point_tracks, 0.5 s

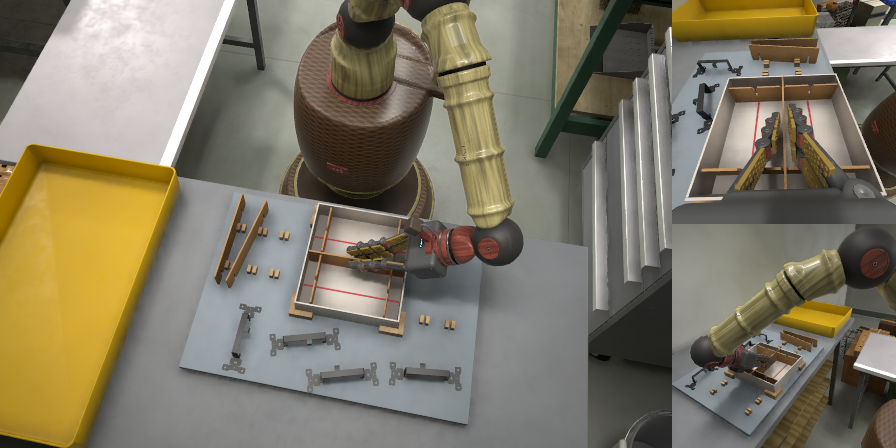R 45 67 1147, -78 14 60, 19 -87 45, 12. Base. Camera 1935, 0 -47 -88
0: (413.1, 251.0, 1.075)
1: (357.3, 265.7, 1.140)
2: (360.2, 250.6, 1.155)
base: (0.000, 0.000, 0.000)

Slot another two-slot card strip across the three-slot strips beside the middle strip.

0: (414.0, 248.7, 1.066)
1: (357.8, 263.7, 1.131)
2: (360.7, 248.6, 1.145)
